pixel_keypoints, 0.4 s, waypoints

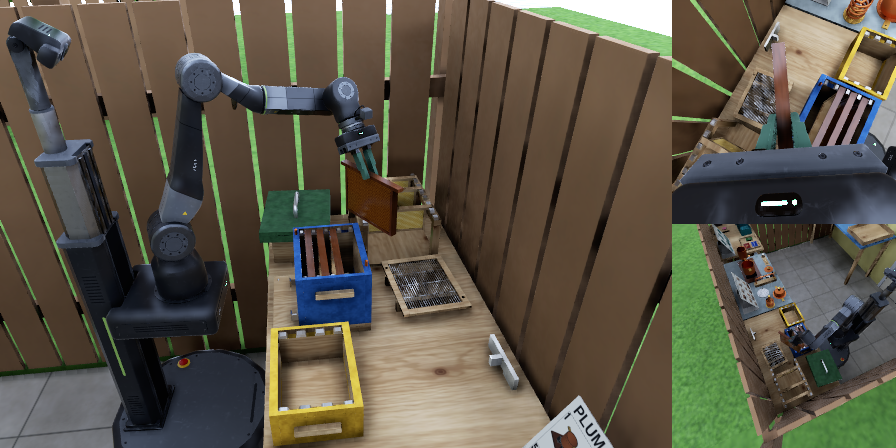R 91 -136 1305, 35 93 8, -79 34 -51, 19. Base. Camera 948, -3 -85 -52

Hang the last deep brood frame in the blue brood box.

R509371466519439452511440465 B500500500
